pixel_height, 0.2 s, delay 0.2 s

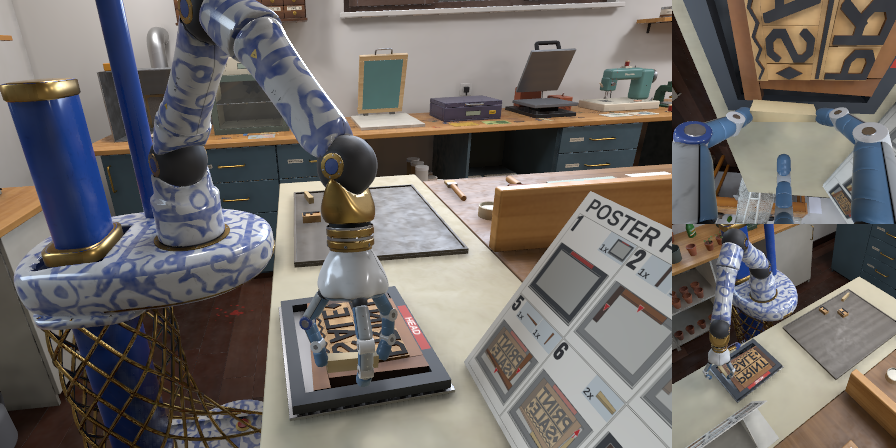R 10 377 441, 1 96 -27, 94 -10 -32, 74, tips 0 -47 147, 40 25 147, -36 20 146. Base. Camera 452, -2 39 92, 100 4 0

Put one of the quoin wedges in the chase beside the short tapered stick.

R359359073498499514485t500504500i496494500m500500500 B500500500
